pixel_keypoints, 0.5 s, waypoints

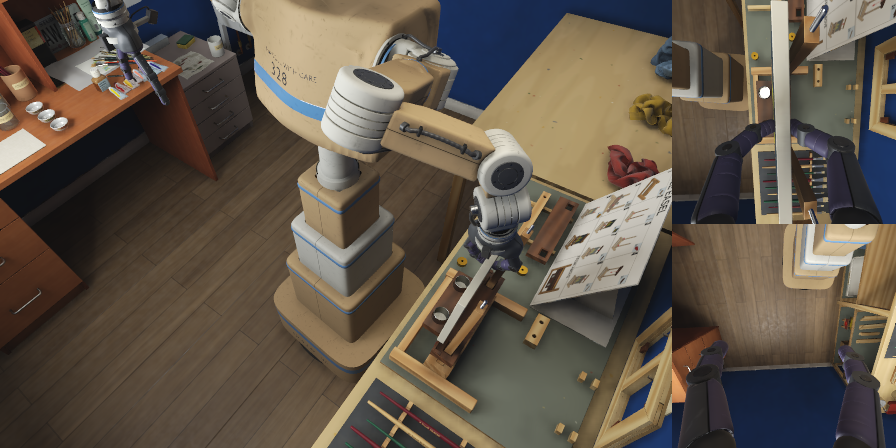R -416 -302 979, 7 61 79, 73 51 -46, 126, tips 0 -74 146, 0 74 147. L 295 73 856, 23 43 87, 80 42 -42, 9, tips 0 11 144, 0 -15 146. Base. Camera 1100, -6 -61 -79

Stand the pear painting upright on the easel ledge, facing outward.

R286216500 L661533516661573516650566511t500473484i500545466
